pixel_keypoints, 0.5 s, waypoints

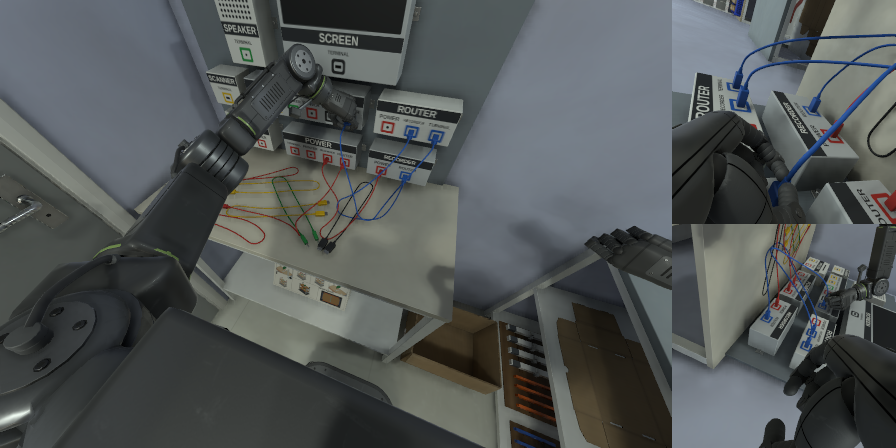R 494 34 402, 39 -39 83, -90 -34 27, 13, tips 15 22 90, 15 57 91, 6 36 62, -8 34 55, -18 33 50. L 28 -274 641, 17 18 97, -94 -27 21, 0, tips 15 -31 90, 16 -46 91, 6 -37 55, -9 -35 49, -18 -34 45. Base. Head 21 52. Camera 1395, 0 -62 -79

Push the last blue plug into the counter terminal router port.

R827586506784532503759521506t500500500m500500500r500500500l500500500 L503309513507353511512355511t501494497i501506497m500499498r500500499l500499498 B500500500
